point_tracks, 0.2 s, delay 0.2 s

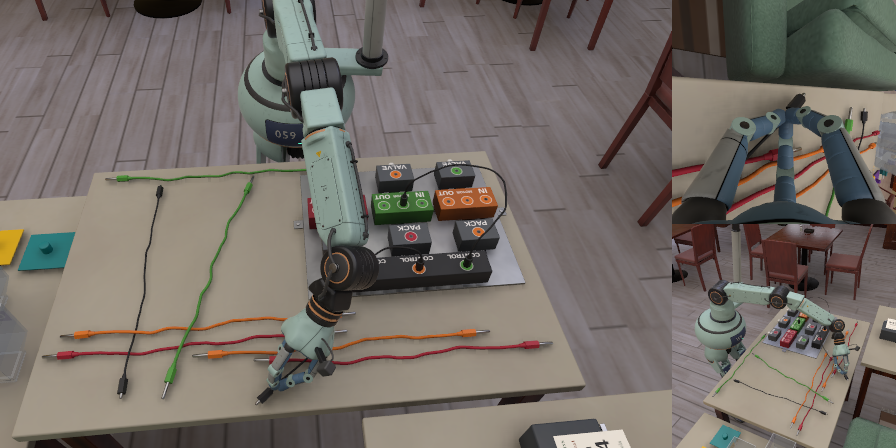R -99 279 883, -49 83 28, -86 -50 -2, 0, tips 0 -5 147, 8 5 146, -7 7 148. Base. Camera 884, 1 -65 -76
0: (311.0, 328.6, 0.850)
1: (283.9, 383.3, 0.884)
2: (274.1, 377.7, 0.883)
3: (0.000, -0.005, 0.147)
4: (0.008, 0.005, 0.146)
5: (-0.007, 0.007, 0.148)
base: (0.000, 0.000, 0.000)

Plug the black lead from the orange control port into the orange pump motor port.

0: (310.7, 322.8, 0.834)
1: (283.1, 378.7, 0.868)
2: (273.2, 373.0, 0.867)
3: (0.000, 0.004, 0.142)
4: (0.000, 0.000, 0.141)
5: (0.004, -0.002, 0.141)
